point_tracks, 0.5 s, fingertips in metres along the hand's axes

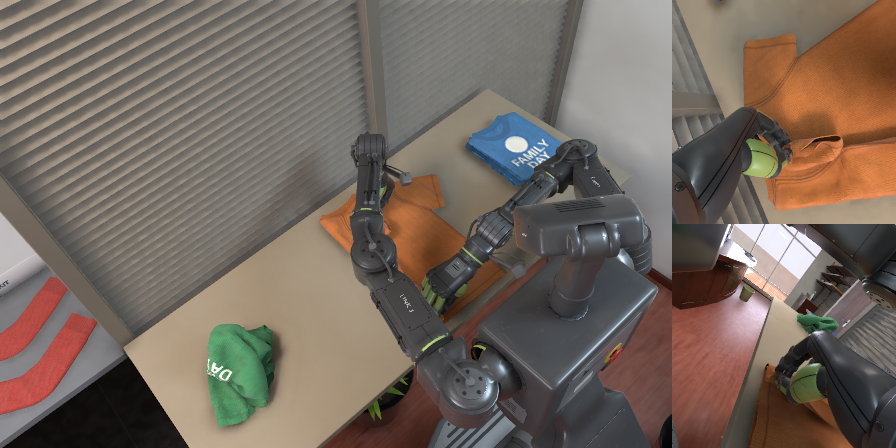R 235 200 1402, -19 78 60, -80 23 -56, 0, tips 15 43 122, 21 57 125, 5 56 124, -13 52 122, -27 54 109. L 91 -32 1576, -32 80 50, -59 24 -77, 0, tips 16 -47 121, 21 -60 125, 4 -57 124, -12 -54 121, -28 -56 109. Base. Camera 1290, -12 -60 -79
0: (454.9, 272.3, 1.330)
1: (441.8, 309.6, 1.408)
2: (435.6, 312.4, 1.397)
3 thumb: (0.015, 0.043, 0.122)
4 index: (0.021, 0.057, 0.125)
5 middle: (0.005, 0.056, 0.124)
6 ring: (-0.013, 0.052, 0.122)
7 little: (-0.027, 0.054, 0.109)
10: (387.7, 170.5, 1.516)
11: (368.4, 211.2, 1.569)
12: (372.7, 209.4, 1.584)
13 thumb: (0.016, -0.047, 0.121)
14 index: (0.021, -0.060, 0.125)
15 middle: (0.004, -0.057, 0.124)
16 ring: (-0.012, -0.054, 0.121)
17 little: (-0.028, -0.056, 0.109)
base: (0.000, 0.000, 0.000)

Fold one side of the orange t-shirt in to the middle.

0: (456.3, 273.4, 1.340)
1: (442.0, 311.1, 1.415)
2: (435.9, 313.6, 1.404)
3 thumb: (0.018, 0.066, 0.111)
4 index: (0.020, 0.041, 0.118)
5 middle: (0.004, 0.051, 0.121)
7 little: (-0.027, 0.055, 0.109)
10: (390.6, 174.9, 1.537)
11: (370.2, 215.0, 1.586)
12: (374.3, 213.5, 1.601)
13 thumb: (0.018, -0.064, 0.112)
14 index: (0.021, -0.044, 0.119)
15 middle: (0.005, -0.051, 0.121)
